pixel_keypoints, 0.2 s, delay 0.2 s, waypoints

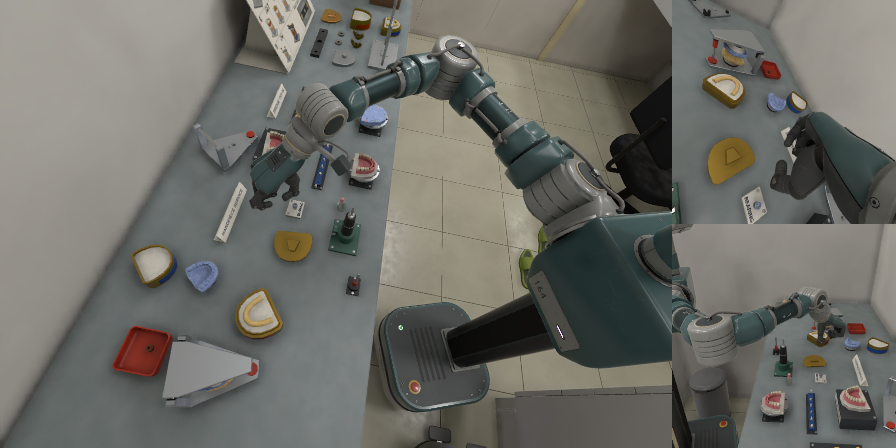R -127 -44 668, -11 50 86, -84 41 -35, 12, tips 17 27 105, 18 64 107, 7 43 74, -10 40 66, -21 39 59. Base. Camera 693, 10 -49 -87

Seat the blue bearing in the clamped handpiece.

R459404625464452605454457610t500501501i499501501m499500500r501500500l500500500 B500500500
